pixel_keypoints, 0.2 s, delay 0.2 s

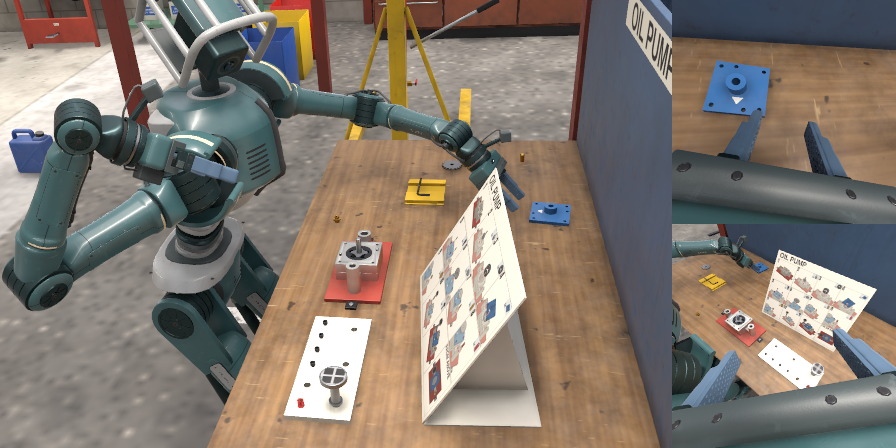R -189 -81 1064, 80 25 55, 53 15 -84, 110. L 424 -57 1627, 69 72 7, -43 49 -76, 51. Base. Camera 1743, -8 -86 -51

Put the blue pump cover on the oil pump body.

R304384500 L647404502678471498686447505 B500500500
